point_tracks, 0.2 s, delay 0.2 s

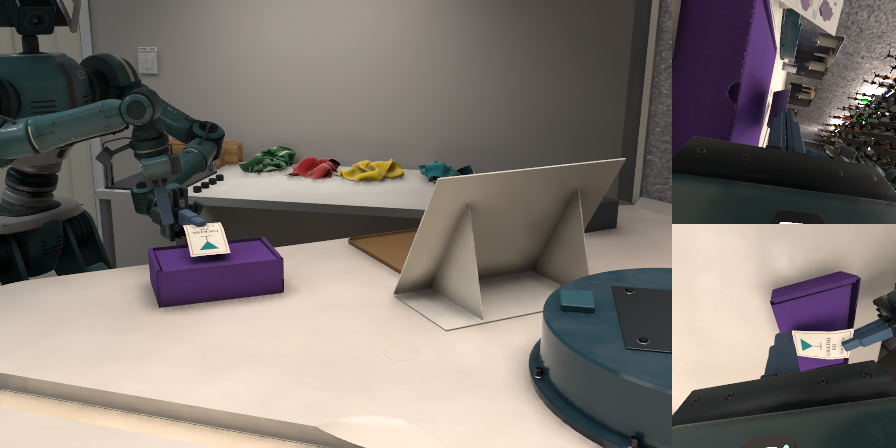R -314 -13 1439, 15 94 31, -31 -26 92, 0. L -278 2 1577, 68 29 -68, 2 -93 -37, 0. Base. Camera 542, -1 -96 -27
0: (151.5, 153.9, 1.401)
1: (166.5, 217.6, 1.429)
2: (165.4, 214.9, 1.448)
10: (167.0, 208.0, 1.658)
11: (198.2, 219.5, 1.573)
12: (198.6, 228.7, 1.581)
base: (0.000, 0.000, 0.000)

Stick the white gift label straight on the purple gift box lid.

0: (172.9, 163.1, 1.433)
1: (187.8, 225.8, 1.455)
2: (186.4, 223.7, 1.474)
10: (164.7, 214.7, 1.651)
11: (196.9, 226.5, 1.568)
12: (197.3, 235.6, 1.576)
